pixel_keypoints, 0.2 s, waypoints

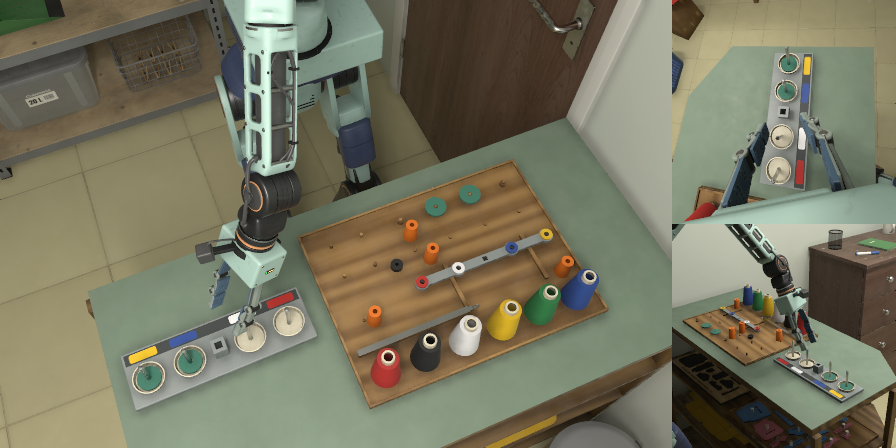R -183 149 1170, -32 70 64, -67 -64 37, 56. Base. Camera 1221, -2 -48 -87

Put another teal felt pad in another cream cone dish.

R437533513434626513406583512 B500500500
